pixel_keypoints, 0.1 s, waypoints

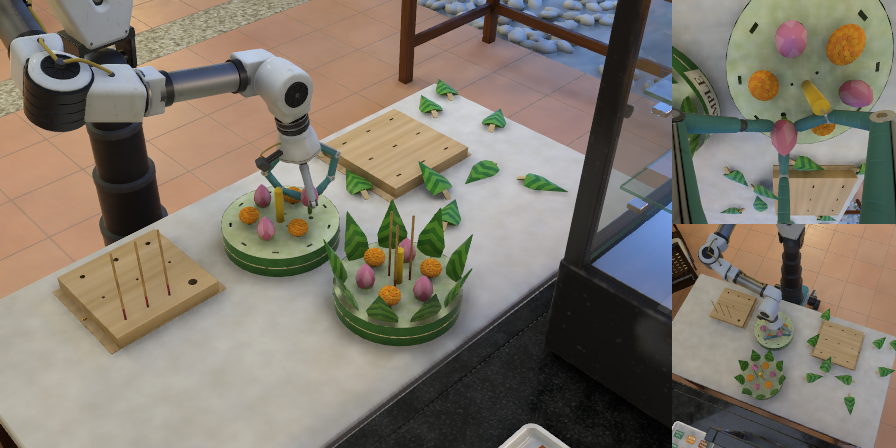R -47 -32 1637, 14 70 70, -22 -67 71, 28, tips 0 -21 167, 18 11 167, -18 10 167. Base. Camera 1056, -1 -78 -62

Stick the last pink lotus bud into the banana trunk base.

R467410503478487506475470500t500505497i492497496m508496496 B500500500
